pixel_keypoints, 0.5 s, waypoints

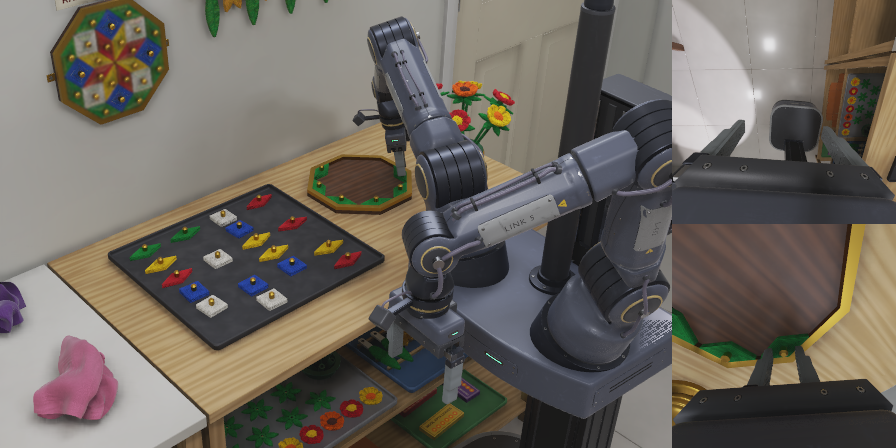R 165 -144 2312, 17 83 53, 8 -55 83, 31. L 125 212 1330, 0 83 55, -59 -45 67, 110. Base. Camera 1189, 0 -83 -55

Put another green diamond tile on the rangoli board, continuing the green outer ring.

R543335483550407483550392483 L589619500 B499500500
